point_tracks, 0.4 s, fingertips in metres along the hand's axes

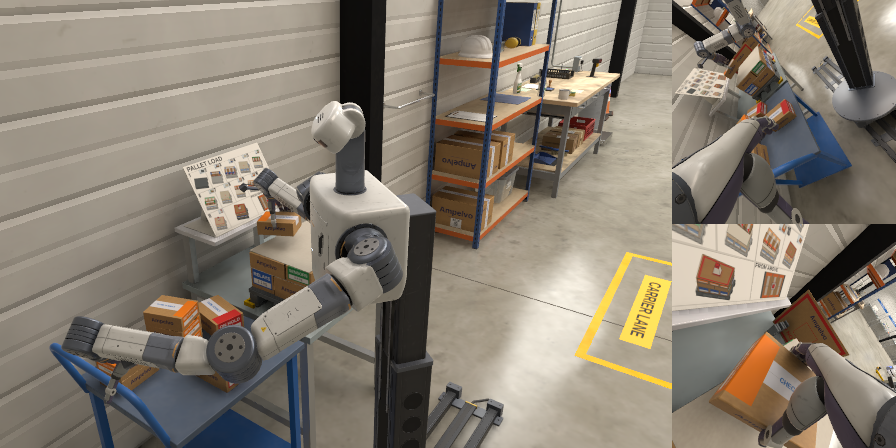R -222 -15 2156, 12 92 36, 20 -38 90, 96, tips 15 -13 122, 21 113 119, 4 111 124, -12 111 120, -28 105 101. L -476 374 1300, -11 89 45, -47 35 -81, 96, tips 15 28 114, 21 -121 114, 4 -122 115, -13 -122 112, -28 -118 91. Base. Camera 1202, -1 -91 -41
0: (273.3, 190.2, 2.113)
1: (273.8, 224.9, 2.104)
2: (282.5, 213.8, 2.209)
3 thumb: (0.015, -0.013, 0.122)
4 index: (0.021, 0.113, 0.119)
5 middle: (0.004, 0.111, 0.124)
6 ring: (-0.012, 0.111, 0.120)
7 little: (-0.028, 0.105, 0.101)
10: (130.3, 341.2, 1.246)
11: (113.6, 396.2, 1.253)
12: (151.5, 367.5, 1.347)
13 thumb: (0.015, 0.028, 0.114)
14 index: (0.021, -0.121, 0.114)
15 middle: (0.004, -0.122, 0.115)
16 ring: (-0.013, -0.122, 0.112)
17 little: (-0.028, -0.118, 0.091)
base: (0.000, 0.000, 0.000)

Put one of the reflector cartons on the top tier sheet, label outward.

0: (296.6, 183.1, 2.199)
1: (293.1, 216.2, 2.192)
2: (307.9, 206.8, 2.286)
3 thumb: (0.010, 0.000, 0.123)
4 index: (0.021, 0.104, 0.122)
5 middle: (0.005, 0.098, 0.126)
6 ring: (-0.011, 0.100, 0.123)
10: (130.2, 341.3, 1.245)
11: (113.5, 396.3, 1.253)
12: (151.4, 367.6, 1.346)
13 thumb: (0.015, 0.027, 0.114)
15 middle: (0.004, -0.123, 0.115)
17 little: (-0.028, -0.119, 0.091)
